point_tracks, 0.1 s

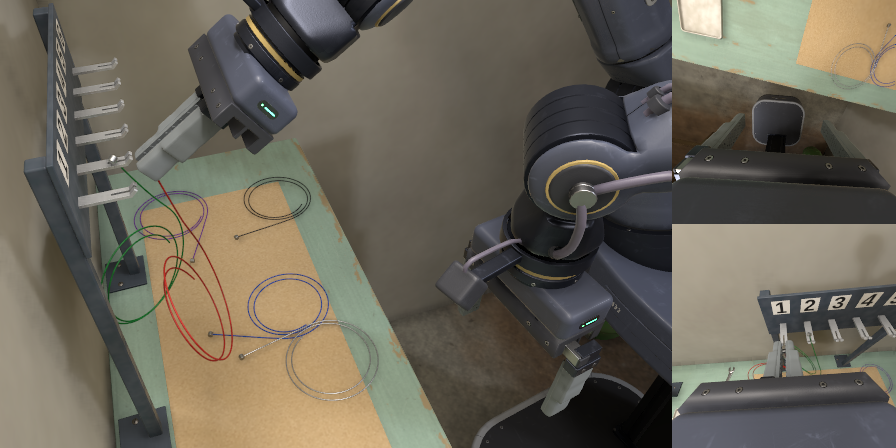R -148 -54 483, -76 61 22, -33 -66 68, 5. L 159 114 540, 1 72 69, -46 -61 64, 110. Camera 671, 0 -72 -69
0: (261.7, 59.5, 0.456)
1: (155.9, 166.5, 0.474)
2: (152.2, 148.9, 0.491)
10: (539.8, 258.3, 0.456)
11: (465.9, 297.8, 0.581)
12: (559.0, 404.7, 0.498)

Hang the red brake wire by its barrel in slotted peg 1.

0: (254.7, 63.0, 0.456)
1: (148.8, 168.1, 0.476)
2: (146.1, 153.8, 0.489)
10: (539.8, 258.4, 0.456)
11: (465.7, 297.9, 0.581)
12: (558.8, 404.8, 0.498)
